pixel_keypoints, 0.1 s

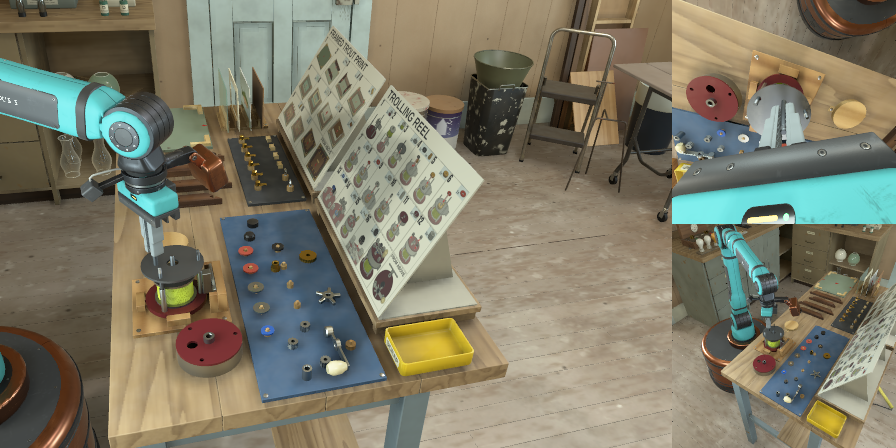R -312 38 1044, -6 84 54, -72 -41 56, 7. Camera 742, 6 -84 -54

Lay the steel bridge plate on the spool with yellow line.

R312455510323549511316540507
